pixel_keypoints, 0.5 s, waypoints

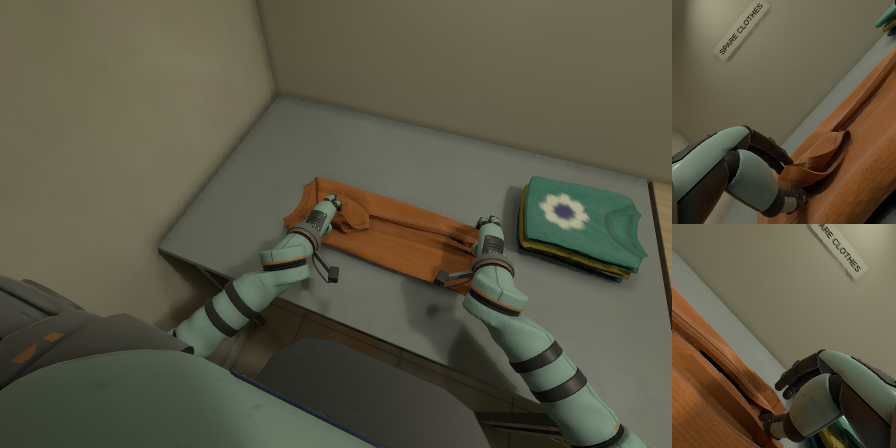R 303 28 632, 23 2 97, 30 -95 -5, 29, tips 13 18 105, 18 60 105, 3 59 105. L -5 -16 667, 23 2 97, -30 95 5, 27, tips 12 -19 105, 17 -59 106, 3 -59 106. Base. Head 22 53. Camera 588, -4 -53 -85

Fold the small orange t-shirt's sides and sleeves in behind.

R660530463638546469646507470t500497500i500502500m500503500 L478490457491512465498476464t500503500i500497500m500497500 B501500500
